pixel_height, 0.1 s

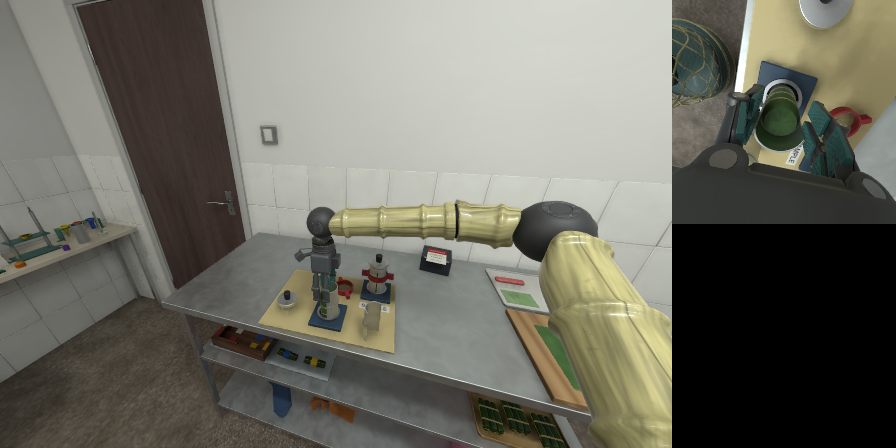R -35 475 568, 1 100 0, 25 0 97, 59. Base. Camera 594, 0 40 92, 100 0 0

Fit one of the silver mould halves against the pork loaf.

R324289118500500500520 B500500500
